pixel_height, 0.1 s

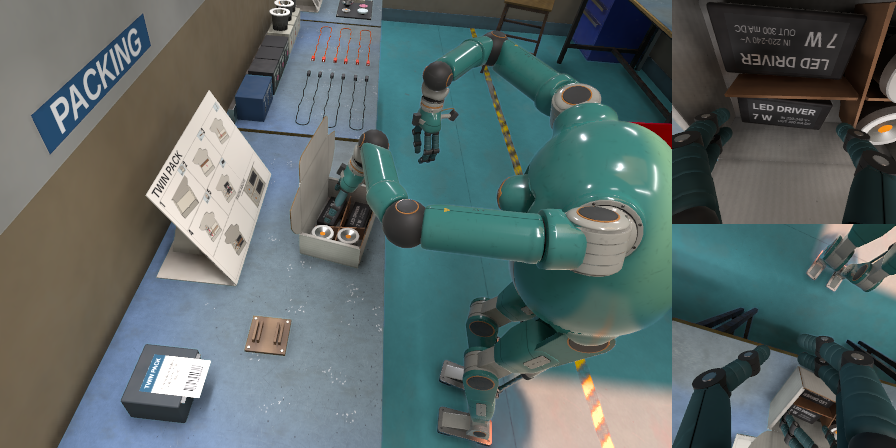R 284 747 1054, 1 100 -1, 29 -1 -96, 30, tips 0 -24 146, 12 23 147, -12 23 146. L 41 839 930, -35 93 11, -28 0 -96, 118, tips 0 68 145, 12 -67 147, -12 -67 146. Base. Camera 901, 4 70 71, 100 -5 0

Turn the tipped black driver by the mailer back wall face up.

R420153154500500500499t500501500i500499500m500500500 L333198084498502499501t500500500i500499500m500500500 B500500500
